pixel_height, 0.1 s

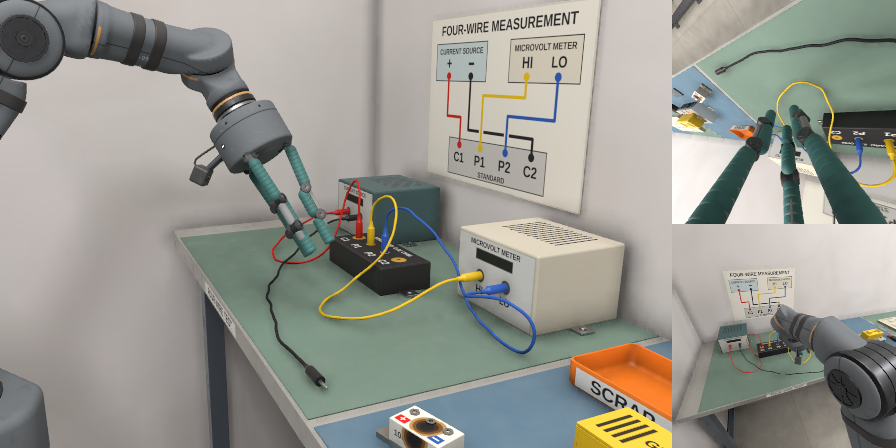R -32 226 803, 51 82 -27, -54 55 64, 26. Base. Camera 333, 0 24 97, 100 0 0

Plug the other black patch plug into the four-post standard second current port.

R308258094475487512500
